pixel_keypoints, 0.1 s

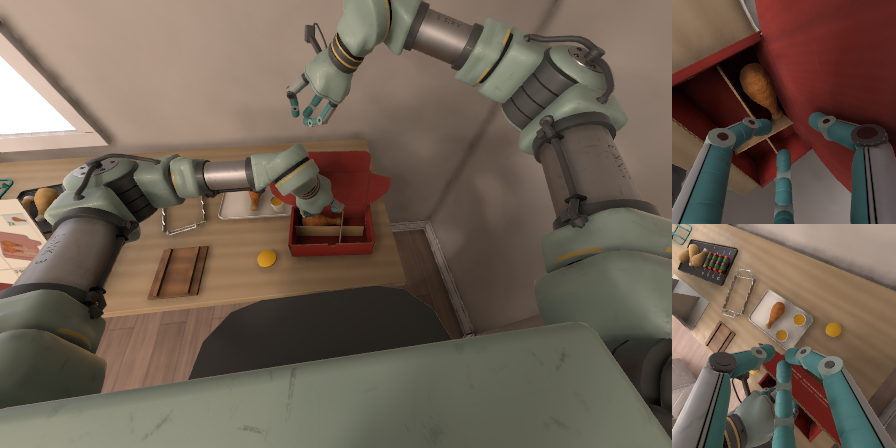R -69 -249 533, -53 28 80, 84 12 52, 11, tips 0 -21 147, 9 5 147, -8 5 147. L -33 -52 638, 19 18 97, -15 -97 21, 46, tips 0 40 146, 20 -13 147, -25 -15 146. Base. Head -8 56. Camera 633, 0 -56 -83

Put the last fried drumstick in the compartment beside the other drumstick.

R496274500465334504474339497i500500500m500500500 L455430386474436411471482404t500500501i512493499m494497500 B500500500 E501500
